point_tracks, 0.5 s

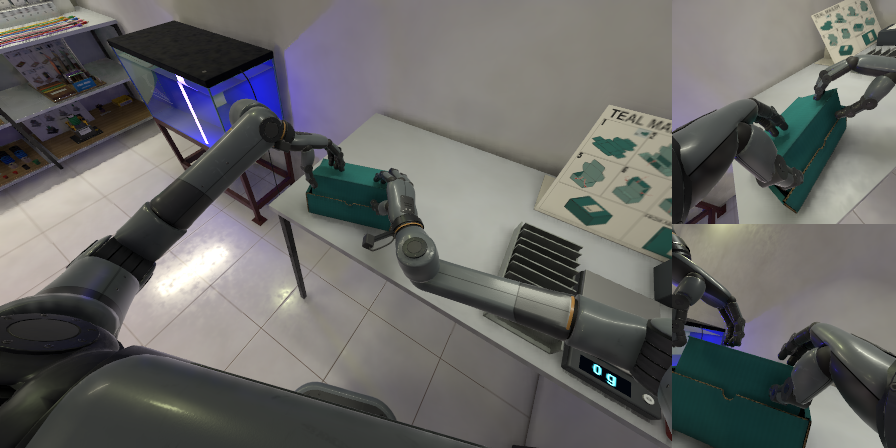R 105 -81 649, -30 -20 93, 24 -96 -13, 42, tips 17 18 123, 26 76 125, 6 76 124, -15 76 121. L -24 -128 663, 29 70 66, -74 60 -31, 66, tips 17 -6 124, 27 -88 125, 6 -88 124, -16 -88 121. Base. Camera 1379, 0 -61 -79
0: (403.1, 195.8, 0.537)
1: (373.8, 202.7, 0.653)
2: (380.2, 178.5, 0.645)
3: (0.017, 0.018, 0.123)
4: (0.026, 0.076, 0.125)
5: (0.006, 0.076, 0.124)
6: (-0.015, 0.076, 0.121)
10: (308.7, 129.2, 0.585)
11: (312.5, 182.4, 0.650)
12: (337.8, 164.2, 0.677)
13: (0.017, -0.006, 0.124)
14: (0.027, -0.088, 0.125)
15: (0.006, -0.088, 0.124)
16: (-0.016, -0.088, 0.121)
base: (0.000, 0.000, 0.000)

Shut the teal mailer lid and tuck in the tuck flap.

0: (403.4, 195.8, 0.536)
1: (373.7, 203.6, 0.652)
2: (380.6, 177.6, 0.644)
3: (0.017, 0.014, 0.123)
4: (0.026, 0.079, 0.125)
5: (0.006, 0.079, 0.124)
6: (-0.015, 0.079, 0.120)
10: (314.7, 120.7, 0.581)
11: (310.0, 176.1, 0.628)
12: (333.8, 166.9, 0.662)
13: (0.017, -0.013, 0.124)
14: (0.027, -0.083, 0.125)
15: (0.006, -0.085, 0.124)
16: (-0.016, -0.085, 0.121)
